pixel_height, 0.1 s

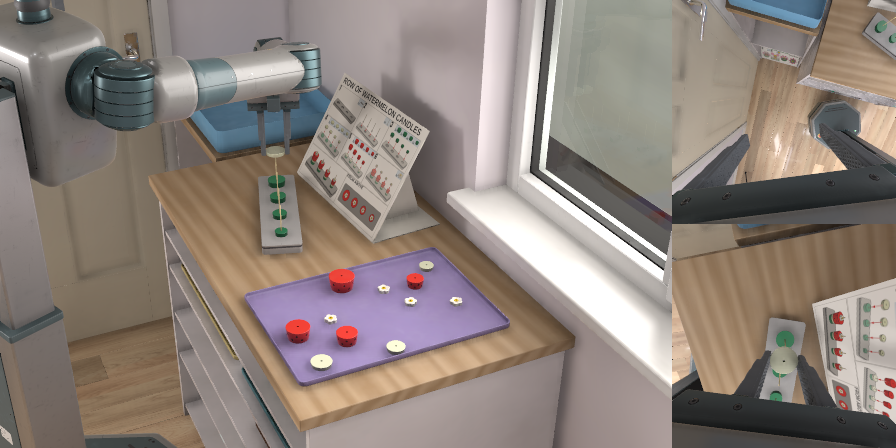R -169 1102 2284, 0 100 0, 100 0 10, 48. L -746 803 2423, 0 100 0, 73 0 -69, 128. Base. Camera 1238, -1 50 86, 100 1 0

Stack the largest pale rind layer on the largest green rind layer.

R274151121500500500495 L044020435 B500500500
